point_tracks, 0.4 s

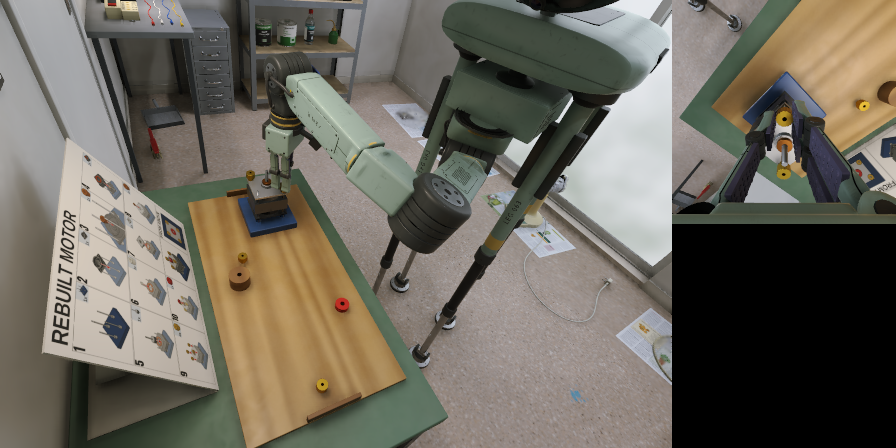R -121 -103 805, -14 70 70, -34 63 -70, 18. Base. Camera 646, 14 -71 -69
0: (284.8, 133.0, 0.721)
1: (286.5, 174.4, 0.818)
2: (279.2, 183.3, 0.791)
base: (0.000, 0.000, 0.000)

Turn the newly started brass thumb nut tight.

0: (284.8, 133.0, 0.721)
1: (287.6, 173.0, 0.823)
2: (277.4, 185.2, 0.785)
